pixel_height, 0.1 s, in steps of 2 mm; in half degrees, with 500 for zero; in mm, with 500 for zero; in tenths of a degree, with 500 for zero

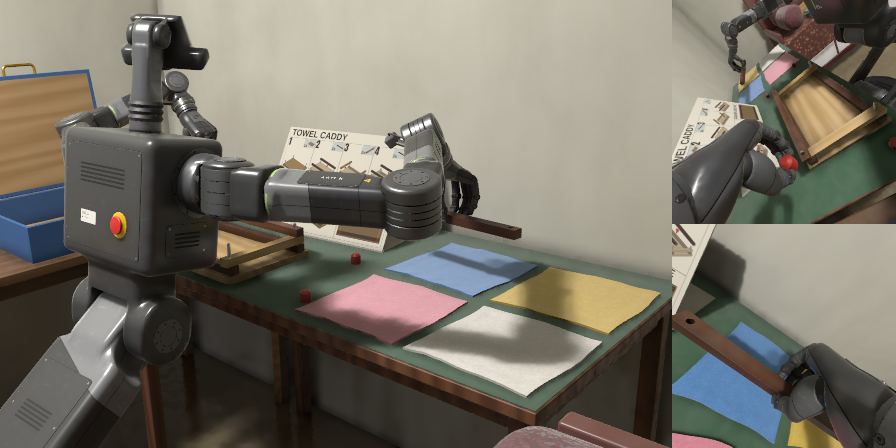R 235 433 1492, 3 100 4, 73 -4 68, 18, tips 15 30 124, 21 63 125, 4 63 125, -13 63 121, -27 61 110. L -388 392 1930, 0 100 0, -72 0 69, 15, tips 14 -31 125, 25 -61 126, 7 -61 125, -10 -43 56, -22 -42 51. Base. Camera 1349, -1 29 96, 100 3 0

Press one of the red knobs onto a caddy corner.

R449213457500500500485t500527490i499485494m500493497r500495498l500501500 L198161478500500500485t505477492i496516494m500508497r500500500l501501500 B454487500
